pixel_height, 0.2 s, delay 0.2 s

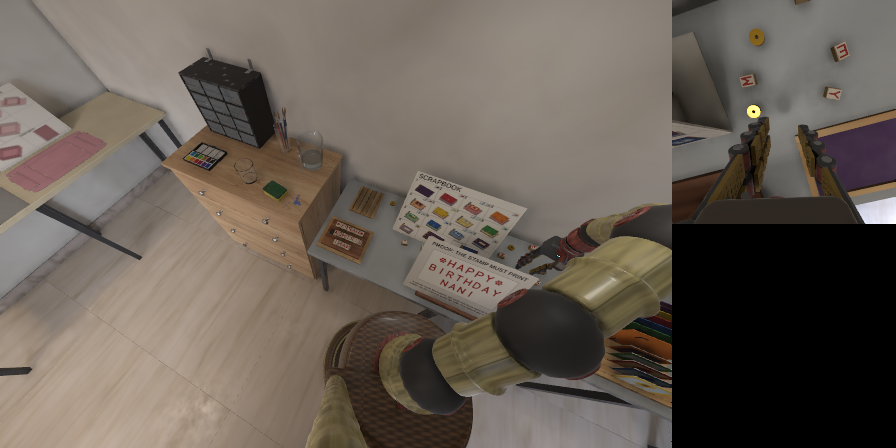R 751 847 299, -2 100 -2, 77 0 -64, 38. Base. Camera 961, 0 86 51, 100 0 0

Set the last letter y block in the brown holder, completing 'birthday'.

R546276074501522498500 B500500500
